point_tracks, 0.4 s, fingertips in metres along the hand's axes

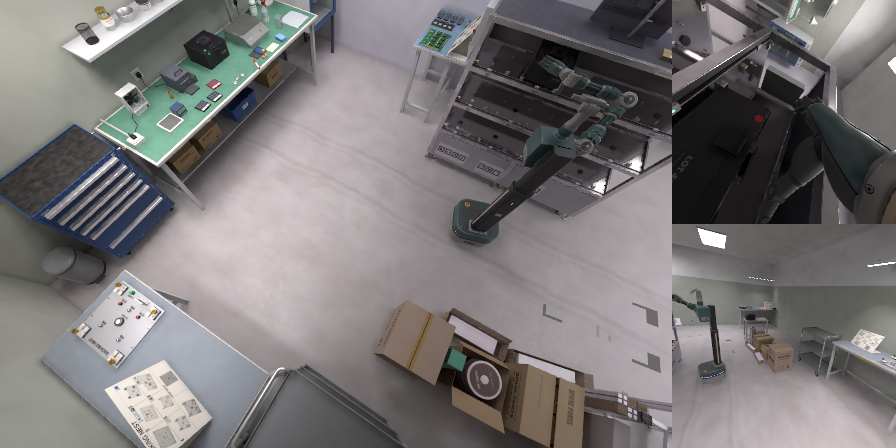R 1478 -1073 1863, 48 -67 56, -87 -45 21, 96, tips 15 -36 107, 21 130 107, 4 130 108, -12 130 105, -31 125 84. Base. Camera 2585, 1 -42 -91
0: (552.6, 71.0, 1.796)
1: (562.2, 67.4, 1.851)
2: (544.5, 61.8, 1.875)
3 thumb: (0.015, -0.036, 0.107)
4 index: (0.021, 0.130, 0.107)
5 middle: (0.004, 0.130, 0.108)
6 ring: (-0.012, 0.130, 0.105)
7 little: (-0.031, 0.125, 0.084)
base: (0.000, 0.000, 0.000)

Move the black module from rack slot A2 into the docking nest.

0: (554.6, 67.2, 1.829)
1: (563.8, 64.5, 1.886)
2: (546.9, 58.2, 1.908)
3 thumb: (0.015, -0.030, 0.112)
4 index: (0.021, 0.120, 0.115)
5 middle: (0.004, 0.121, 0.116)
6 ring: (-0.012, 0.121, 0.113)
7 little: (-0.028, 0.118, 0.091)
